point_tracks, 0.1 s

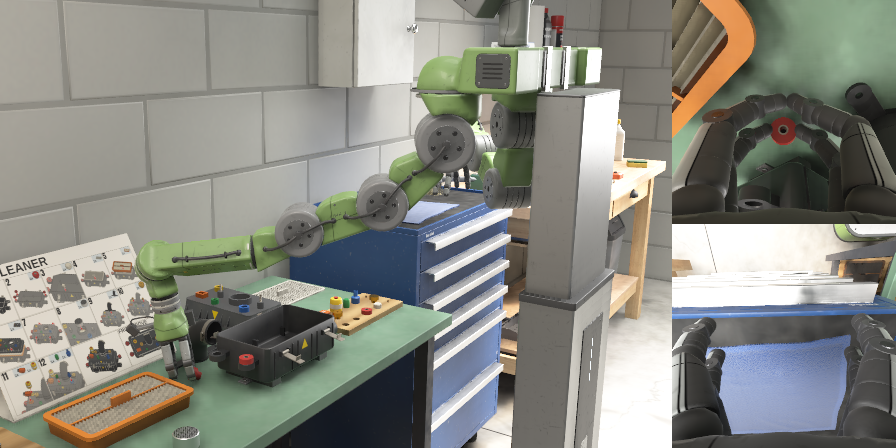R 351 -110 2327, 0 97 23, -56 18 -81, 126, tips 18 -74 147, 18 74 147, -18 74 147, -18 -74 147. L -325 318 1634, 17 95 25, -19 -22 96, 0, tips 18 9 142, 18 -5 141, -18 -19 146, -18 18 146. Base. Camera 1480, 1 -97 -23
0: (452.5, 147.3, 2.300)
1: (461.3, 183.3, 2.386)
2: (440.1, 190.4, 2.268)
3: (0.018, -0.074, 0.147)
4: (0.018, 0.074, 0.147)
5: (-0.018, 0.074, 0.147)
6: (-0.018, -0.074, 0.147)
10: (169.5, 320.7, 1.603)
11: (182.1, 370.7, 1.644)
12: (182.1, 374.5, 1.624)
13: (0.018, 0.009, 0.142)
14: (0.018, -0.005, 0.141)
15: (-0.018, -0.019, 0.146)
16: (-0.018, 0.018, 0.146)
base: (0.000, 0.000, 0.000)

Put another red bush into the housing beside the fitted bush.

10: (169.4, 314.1, 1.599)
11: (181.7, 364.4, 1.639)
12: (181.7, 368.2, 1.620)
13: (0.018, 0.000, 0.138)
14: (0.018, 0.008, 0.134)
15: (-0.018, 0.010, 0.132)
16: (-0.018, -0.010, 0.132)
base: (0.000, 0.000, 0.001)
